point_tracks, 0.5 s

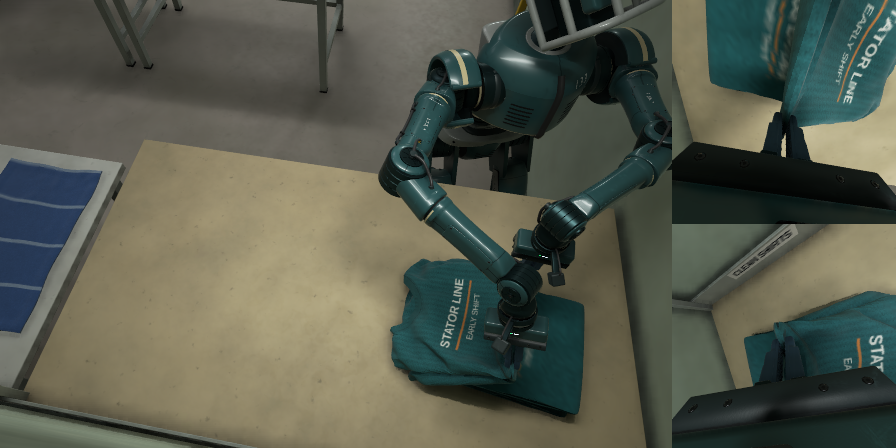R 360 279 916, 16 82 55, -91 -10 41, 6. L 432 98 1012, 5 50 87, -96 -22 19, 7. Base. Camera 1934, 1 -48 -88
0: (515.4, 318.6, 0.850)
1: (518.5, 361.5, 0.911)
2: (504.8, 358.6, 0.921)
10: (545.7, 242.0, 0.908)
11: (520.7, 265.2, 1.014)
12: (533.2, 268.1, 1.009)
base: (0.000, 0.000, 0.000)

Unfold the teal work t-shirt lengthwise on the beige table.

0: (532.6, 328.2, 0.860)
1: (528.9, 367.6, 0.927)
2: (518.5, 365.2, 0.935)
10: (554.1, 249.4, 0.926)
11: (532.5, 272.1, 1.031)
12: (541.7, 274.2, 1.026)
base: (0.000, 0.000, 0.001)
